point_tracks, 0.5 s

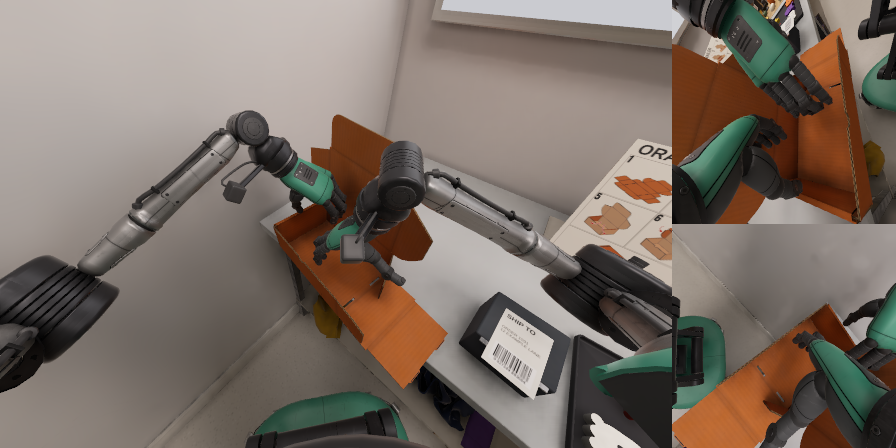R 39 92 416, 29 77 56, -81 -12 58, 96, tips 15 -36 107, 21 130 107, 4 130 108, -13 131 104, -30 124 84. L -44 -24 507, 0 44 90, -96 -25 12, 66, tips 15 -6 125, 21 -87 125, 4 -87 126, -12 -88 122, -27 -90 109. Base. Head -9 40. Camera 1279, 2 -67 -74
0: (337.5, 222.7, 0.349)
1: (385.3, 280.8, 0.383)
2: (331.1, 265.6, 0.450)
3: (0.015, -0.036, 0.107)
4: (0.021, 0.130, 0.107)
5: (0.004, 0.130, 0.108)
6: (-0.013, 0.131, 0.104)
7: (-0.030, 0.124, 0.084)
10: (310.4, 179.9, 0.400)
11: (297.7, 207.8, 0.513)
12: (333.9, 217.2, 0.502)
13: (0.015, -0.006, 0.125)
14: (0.021, -0.087, 0.125)
15: (0.004, -0.087, 0.126)
16: (-0.012, -0.088, 0.122)
17: (-0.027, -0.090, 0.109)
base: (0.000, 0.000, 0.000)
head: (-0.157, 0.694)

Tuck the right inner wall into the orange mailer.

0: (338.1, 222.2, 0.344)
1: (385.3, 281.8, 0.379)
2: (331.0, 265.0, 0.446)
5: (0.004, 0.130, 0.109)
6: (-0.013, 0.131, 0.105)
7: (-0.031, 0.125, 0.083)
10: (310.9, 181.4, 0.394)
11: (298.7, 211.6, 0.505)
12: (336.3, 217.4, 0.496)
14: (0.021, -0.088, 0.125)
17: (-0.028, -0.089, 0.109)
